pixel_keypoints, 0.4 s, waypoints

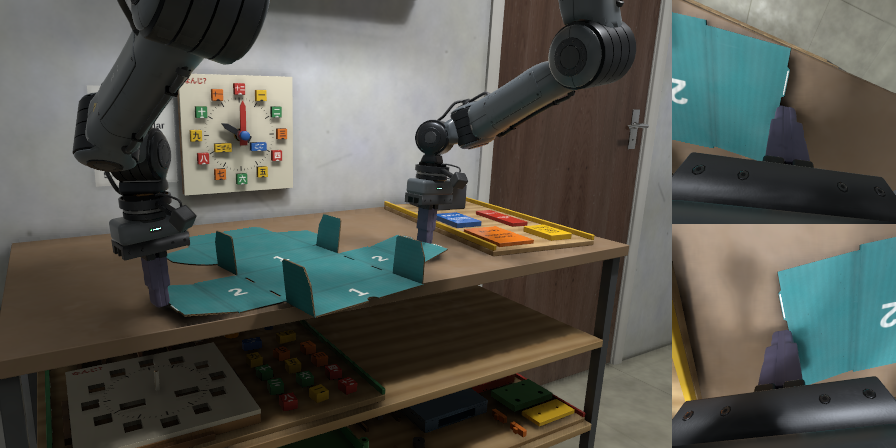R 188 28 1142, -8 98 18, -78 5 -63, 0. L -259 106 792, 4 96 28, -77 21 -60, 0. Base. Camera 314, 1 -97 -23

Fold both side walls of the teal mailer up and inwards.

R587409478579497470571495466 L326447507342565519357555520 B500500500
